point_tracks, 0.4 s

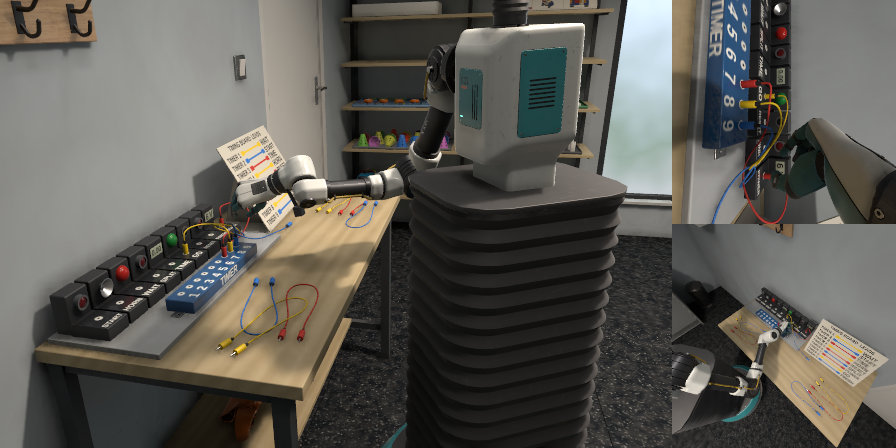R -259 -28 1485, -41 46 79, -88 4 -48, 13, tips 15 27 124, 16 66 125, 7 43 73, -10 40 66, -21 39 59. Base. Camera 1307, -3 -94 -34
0: (254.2, 191.0, 1.390)
1: (247.3, 212.7, 1.493)
2: (235.9, 213.1, 1.477)
3: (0.015, 0.027, 0.124)
4: (0.016, 0.066, 0.125)
5: (0.007, 0.043, 0.073)
6: (-0.010, 0.040, 0.066)
7: (-0.021, 0.039, 0.059)
base: (0.000, 0.000, 0.000)

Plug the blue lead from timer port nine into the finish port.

0: (262.1, 182.3, 1.457)
1: (262.9, 209.0, 1.555)
2: (251.9, 208.4, 1.547)
3: (0.015, 0.026, 0.124)
4: (0.015, 0.068, 0.125)
5: (0.007, 0.044, 0.074)
7: (-0.021, 0.039, 0.060)
